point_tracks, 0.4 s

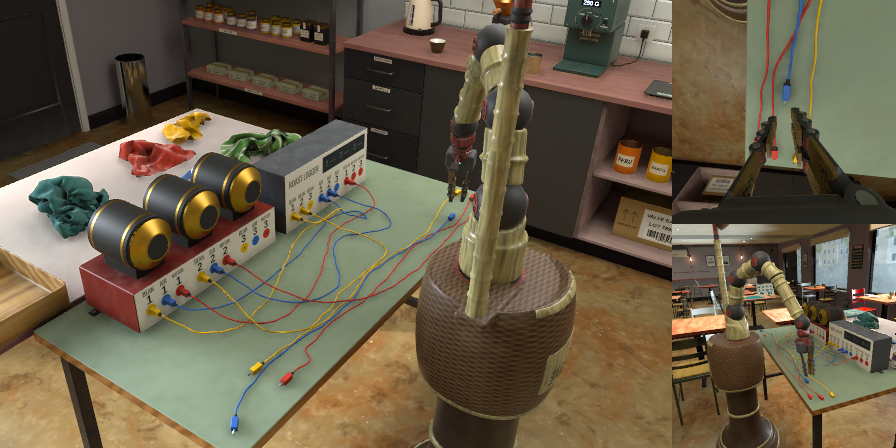R 412 -98 2229, 5 76 64, -93 -21 32, 24. Base. Camera 1135, 1 -86 -51
0: (459.3, 164.9, 2.151)
1: (463.0, 195.3, 2.222)
2: (450.3, 192.7, 2.236)
base: (0.000, 0.000, 0.000)

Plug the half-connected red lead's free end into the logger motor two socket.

0: (479.7, 163.1, 2.203)
1: (483.5, 193.5, 2.269)
2: (471.7, 190.2, 2.289)
